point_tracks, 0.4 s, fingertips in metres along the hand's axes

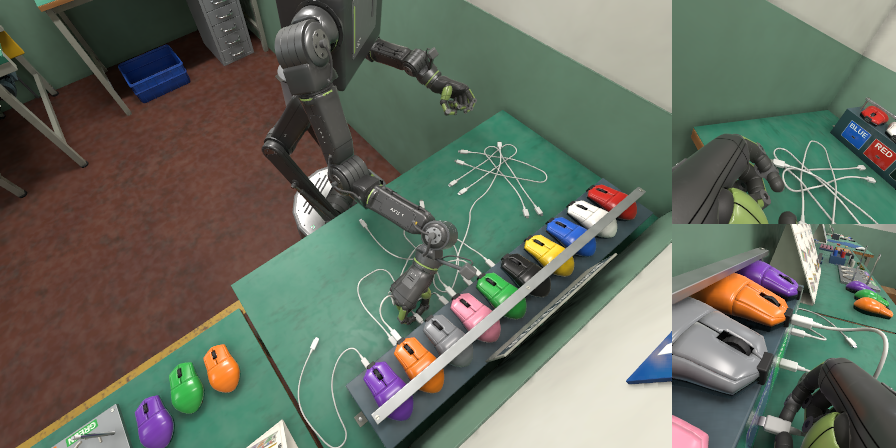R 194 232 803, 23 79 57, -85 44 -28, 1, tips 15 34 107, 19 55 109, 7 45 63, -10 43 56, -22 42 51. L 394 -343 1033, 18 98 -1, -98 18 -4, 10, tips 17 -29 106, 17 -65 108, 6 -43 74, -10 -40 66, -21 -39 59. Base. Camera 855, -5 -48 -87
0: (409.3, 283.9, 0.735)
1: (417.4, 315.2, 0.806)
2: (410.7, 319.6, 0.800)
3 thumb: (0.015, 0.034, 0.107)
4 index: (0.019, 0.055, 0.109)
5 middle: (0.007, 0.045, 0.063)
6 ring: (-0.010, 0.043, 0.056)
7 little: (-0.022, 0.042, 0.051)
10: (452.4, 77.4, 1.034)
11: (455.0, 115.3, 1.032)
12: (464.1, 113.7, 1.033)
13 thumb: (0.017, -0.029, 0.106)
14 index: (0.017, -0.065, 0.108)
15 middle: (0.006, -0.043, 0.074)
16 ring: (-0.010, -0.040, 0.066)
17 little: (-0.021, -0.039, 0.059)
base: (0.000, 0.000, 0.000)

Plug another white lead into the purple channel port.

0: (408.0, 282.3, 0.737)
1: (416.2, 313.8, 0.808)
2: (409.8, 318.0, 0.802)
3 thumb: (0.020, 0.054, 0.095)
4 index: (0.024, 0.035, 0.095)
5 middle: (0.007, 0.045, 0.062)
6 ring: (-0.011, 0.042, 0.056)
7 little: (-0.021, 0.042, 0.051)
10: (452.6, 77.6, 1.034)
11: (455.2, 115.5, 1.032)
12: (464.3, 113.9, 1.033)
15 middle: (0.006, -0.044, 0.074)
